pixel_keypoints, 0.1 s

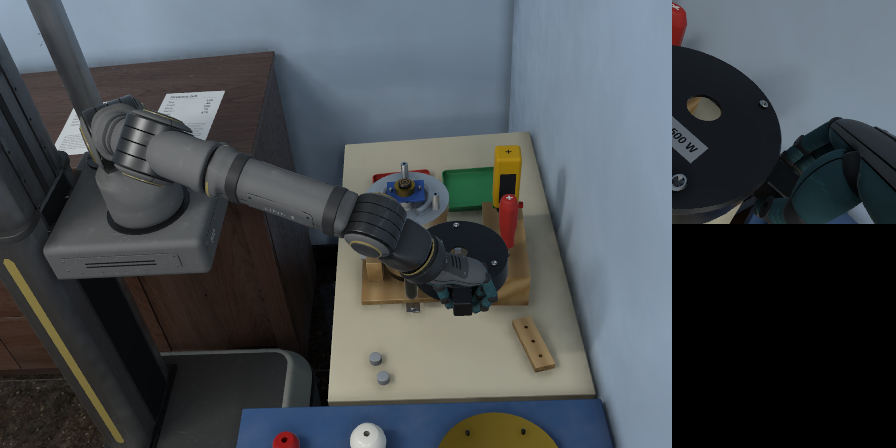R 177 108 983, 13 65 75, 99 -6 -12, 21, tips 13 21 104, 17 54 105, 3 55 105. Base. Camera 952, -13 -73 -67

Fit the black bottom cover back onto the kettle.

R614473491605561491623559493t502520493i500486495m500494497 B500500500
